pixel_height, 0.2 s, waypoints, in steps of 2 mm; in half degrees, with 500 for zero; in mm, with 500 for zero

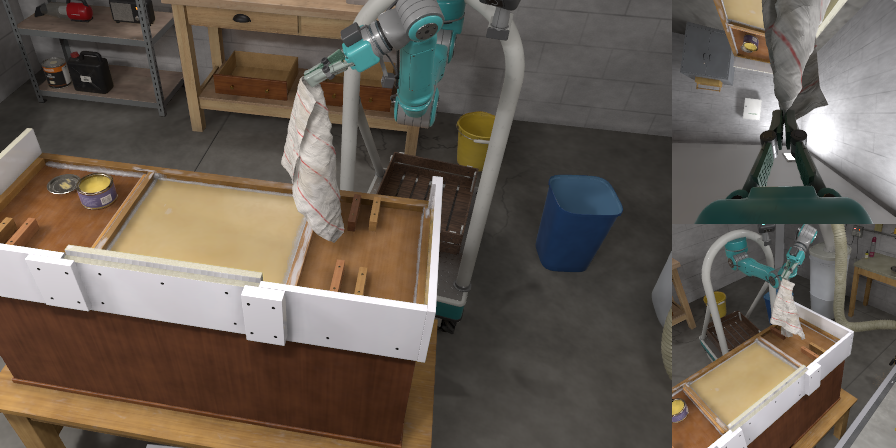R -32 534 1040, -84 54 -2, 10 13 -99, 2. Camera 2016, 2 66 75, 100 -2 0

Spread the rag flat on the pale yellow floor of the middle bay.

R312076741500500500498
